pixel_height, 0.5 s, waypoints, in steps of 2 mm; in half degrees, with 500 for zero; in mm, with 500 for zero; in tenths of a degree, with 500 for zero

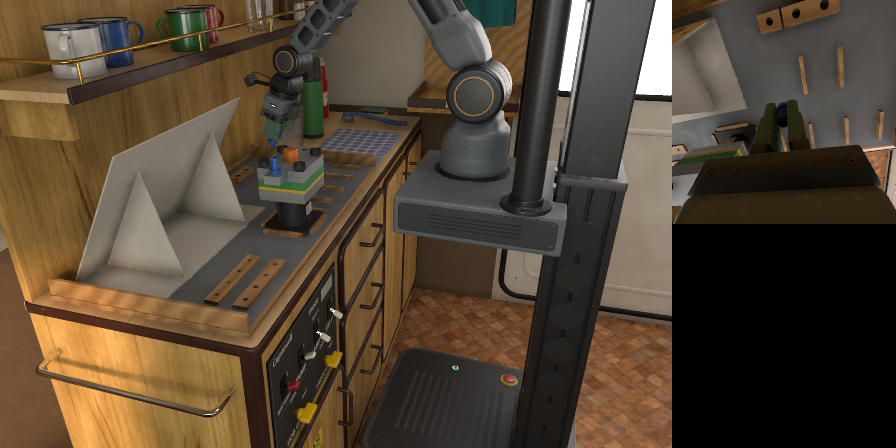R -163 374 1296, -32 94 13, 36 0 93, 12. Base. Camera 1341, -1 44 90, 100 2 0

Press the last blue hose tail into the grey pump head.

R297124505500482500496 B500500500
